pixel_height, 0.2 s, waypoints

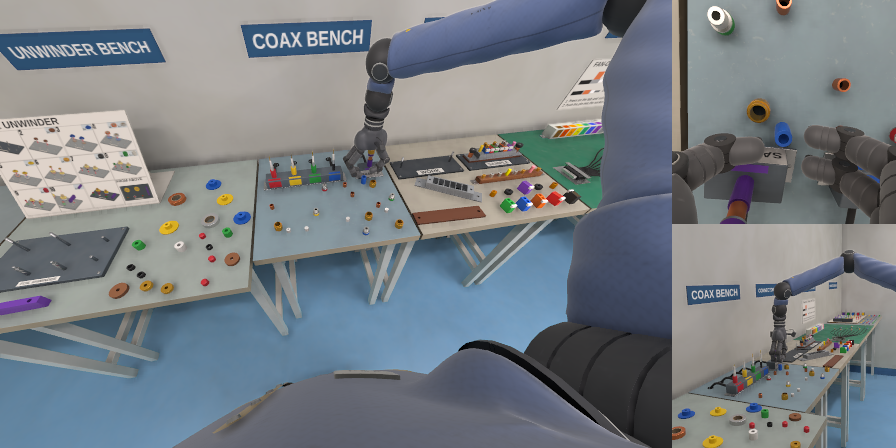R 105 520 684, -6 100 -2, -96 -7 -26, 34, tips 0 -29 159, 15 27 161, -15 27 160. Base. Camera 568, 0 77 64, 100 0 0

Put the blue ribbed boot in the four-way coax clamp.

R363175034500500500488t500507500i500494500m500495500 B500500500
